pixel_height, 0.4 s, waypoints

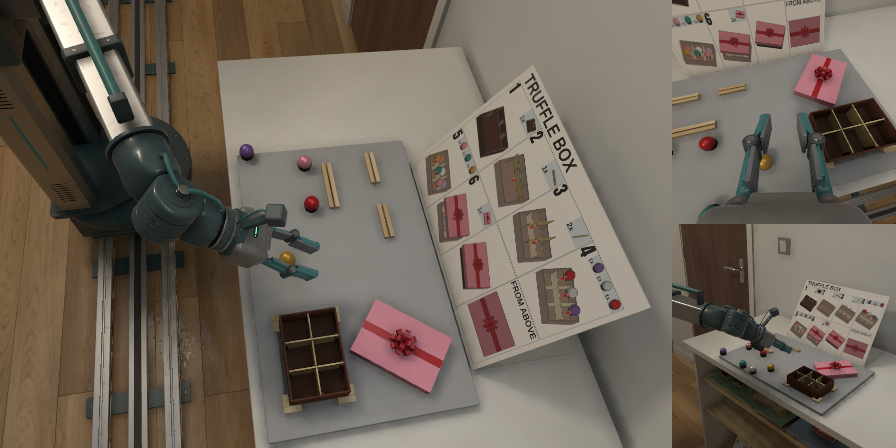R 23 715 319, 82 57 -2, -3 0 -100, 33. Camera 837, 8 88 47, 100 -9 0

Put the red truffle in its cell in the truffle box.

R309199117500526500509
